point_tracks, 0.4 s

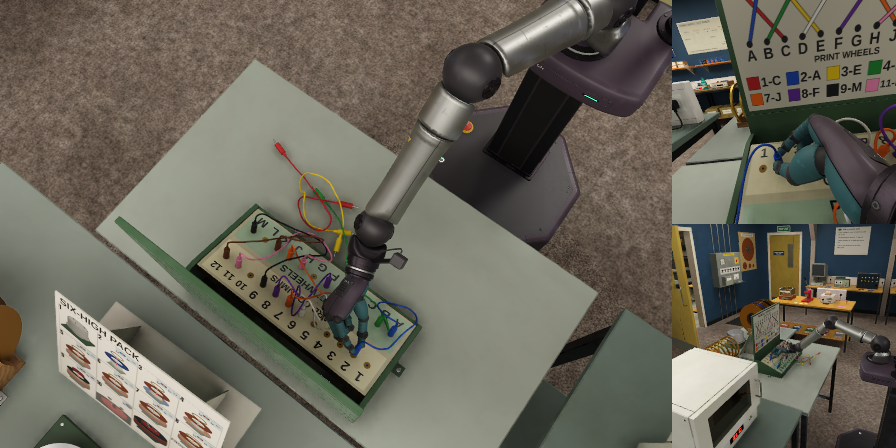R 38 239 1238, 23 92 33, -81 37 -46, 2, tips 15 34 125, 16 57 126, 7 45 64, -10 43 56, -22 42 51. Base. Camera 2192, -1 -32 -95
0: (340.7, 290.7, 1.198)
1: (358.6, 341.6, 1.243)
2: (350.0, 346.6, 1.233)
3: (0.015, 0.034, 0.125)
4: (0.016, 0.057, 0.126)
5: (0.007, 0.045, 0.064)
6: (-0.010, 0.043, 0.056)
7: (-0.022, 0.042, 0.051)
base: (0.000, 0.000, 0.000)

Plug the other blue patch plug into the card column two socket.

0: (340.3, 291.5, 1.200)
1: (357.9, 342.5, 1.245)
2: (349.8, 347.1, 1.236)
3: (0.016, 0.048, 0.120)
4: (0.018, 0.042, 0.121)
5: (0.007, 0.045, 0.063)
